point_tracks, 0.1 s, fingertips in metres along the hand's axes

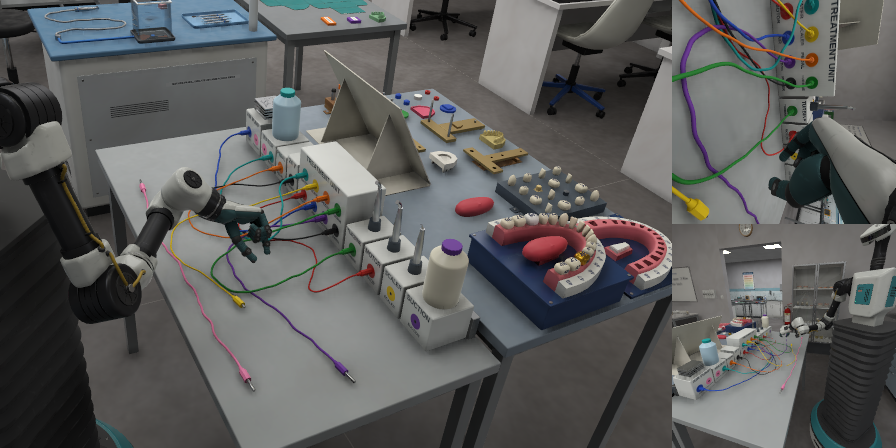R -172 64 1503, 45 89 7, 66 -38 65, 13, tips 15 27 125, 15 66 126, 7 43 74, -10 41 66, -22 39 60. Base. Camera 1022, 9 -82 -57
0: (233.7, 203.4, 1.495)
1: (252.7, 254.5, 1.492)
2: (263.6, 248.5, 1.513)
3 thumb: (0.015, 0.027, 0.125)
4 index: (0.015, 0.066, 0.126)
5 middle: (0.007, 0.043, 0.074)
6 ring: (-0.010, 0.041, 0.066)
7 little: (-0.022, 0.039, 0.060)
base: (0.000, 0.000, 0.000)

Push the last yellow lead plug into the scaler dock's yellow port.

0: (228.1, 212.7, 1.493)
1: (241.5, 265.6, 1.482)
2: (254.3, 260.5, 1.501)
4 index: (0.015, 0.067, 0.126)
7 little: (-0.021, 0.039, 0.060)
